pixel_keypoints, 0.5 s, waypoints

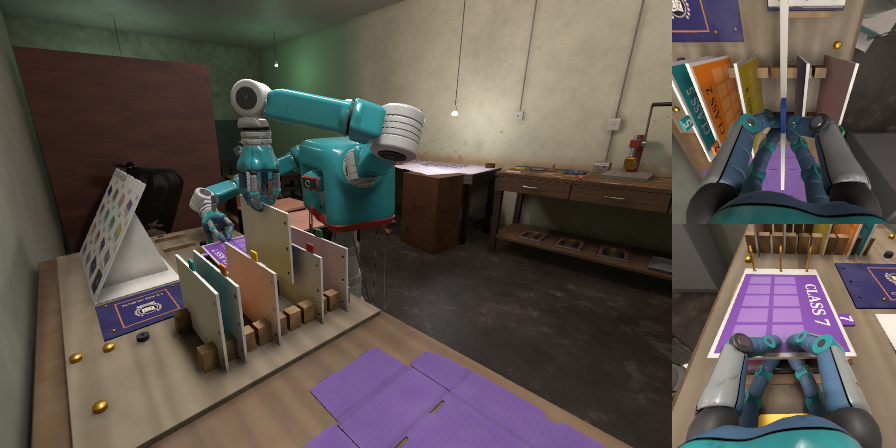R -352 53 1022, 57 64 -52, -76 66 -2, 15, tips 0 -13 122, 13 0 122, 0 16 123, -15 0 122. L -160 -40 691, 1 95 30, 7 -30 95, 4, tips 0 7 122, 9 0 122, 0 -10 122, -8 0 123. Base. Camera 410, -1 -95 -30

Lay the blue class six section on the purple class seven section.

R373477508391508514380522514t500492502i507500501m500506500r493500501 L398383619405457609403460621t500479484i467500472m500532472r533500470 B500500501
